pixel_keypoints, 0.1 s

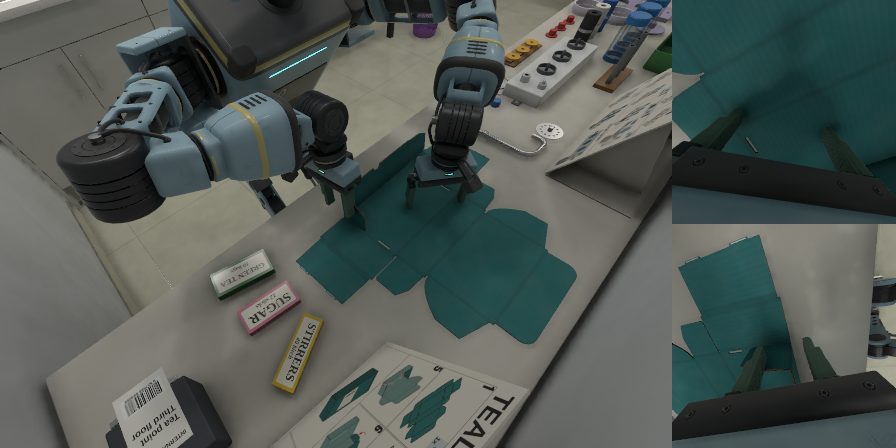R 7 -41 693, 16 67 73, -68 -46 57, 51. L 227 -55 742, 5 59 81, -99 12 -3, 110. Base. Camera 595, -5 -58 -81

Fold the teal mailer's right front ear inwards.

R503389529523466525503450518 L606414523567474522624465520 B500500500
